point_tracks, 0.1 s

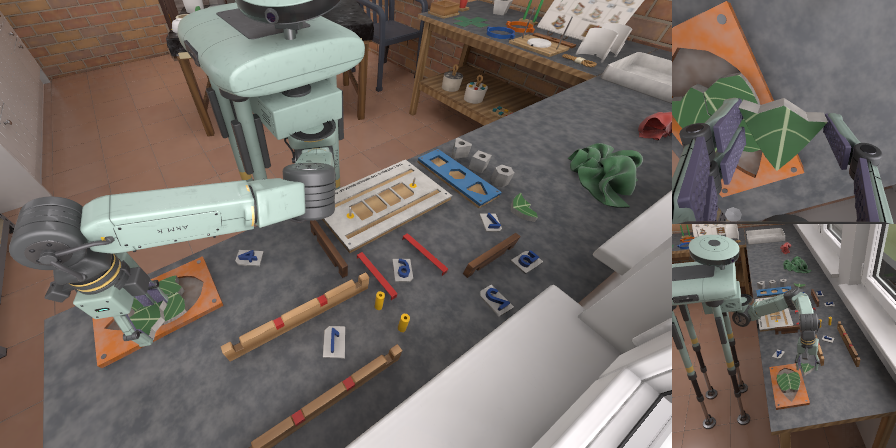R -346 173 563, 2 66 75, 18 74 -65, 68. Base. Camera 638, -2 -66 -75
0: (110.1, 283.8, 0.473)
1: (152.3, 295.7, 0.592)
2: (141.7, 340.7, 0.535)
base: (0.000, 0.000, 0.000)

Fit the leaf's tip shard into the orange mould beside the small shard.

0: (82.5, 273.8, 0.491)
1: (123.4, 291.4, 0.604)
2: (121.9, 325.6, 0.557)
